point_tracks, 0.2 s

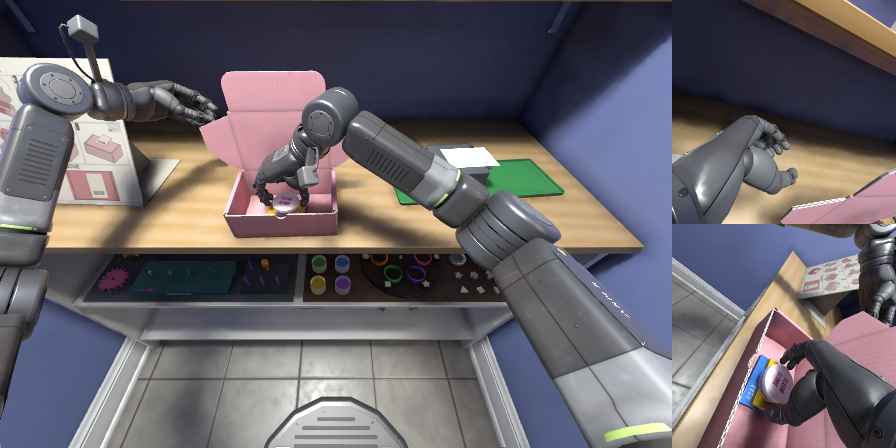R -109 -53 532, 2 54 84, -99 -10 9, 65, tips 15 7 124, 24 88 126, 7 86 126, -10 41 59, -22 41 53. L -274 -238 527, 82 21 53, 23 73 -64, 29, tips 15 -25 125, 21 -69 125, 4 -69 125, -12 -70 122, -27 -71 109. Base. Head 0 40. Camera 1267, 0 -66 -76
0: (272.1, 156.2, 0.431)
1: (304.0, 200.7, 0.528)
2: (266.2, 197.0, 0.536)
3: (0.015, 0.007, 0.124)
4: (0.024, 0.088, 0.126)
5: (0.007, 0.086, 0.126)
6: (-0.010, 0.041, 0.059)
7: (-0.022, 0.041, 0.053)
10: (138.8, 84.3, 0.463)
11: (206.9, 118.1, 0.512)
12: (209.3, 108.0, 0.543)
13: (0.015, -0.025, 0.125)
14: (0.021, -0.069, 0.125)
15: (0.004, -0.069, 0.125)
16: (-0.012, -0.070, 0.122)
17: (-0.027, -0.071, 0.109)
base: (0.000, 0.000, 0.000)
head: (0.002, 0.698)

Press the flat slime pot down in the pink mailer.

0: (273.2, 158.5, 0.437)
1: (306.5, 202.0, 0.534)
2: (264.6, 199.3, 0.540)
3: (0.015, 0.001, 0.124)
4: (0.024, 0.095, 0.126)
5: (0.007, 0.093, 0.126)
6: (-0.010, 0.040, 0.064)
7: (-0.021, 0.040, 0.058)
10: (141.8, 90.0, 0.469)
11: (208.8, 122.9, 0.518)
12: (211.1, 112.7, 0.549)
14: (0.021, -0.068, 0.125)
15: (0.004, -0.068, 0.125)
